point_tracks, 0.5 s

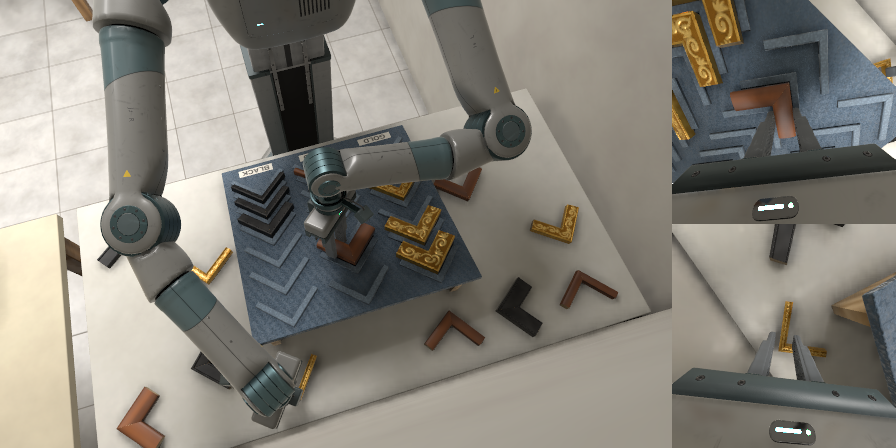R -107 363 982, 2 37 93, 34 -88 34, 32. L 0 48 1021, 8 54 84, -49 75 -44, 33. Base. Camera 1086, -2 -37 -93
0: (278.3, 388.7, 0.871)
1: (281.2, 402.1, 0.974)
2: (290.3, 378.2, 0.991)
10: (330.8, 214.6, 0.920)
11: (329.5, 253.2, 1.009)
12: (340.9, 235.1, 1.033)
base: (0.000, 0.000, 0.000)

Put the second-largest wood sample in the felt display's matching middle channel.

0: (279.5, 388.7, 0.889)
1: (282.3, 402.0, 0.992)
2: (291.2, 378.6, 1.010)
10: (331.3, 216.7, 0.927)
11: (333.5, 249.2, 1.023)
12: (337.7, 242.4, 1.032)
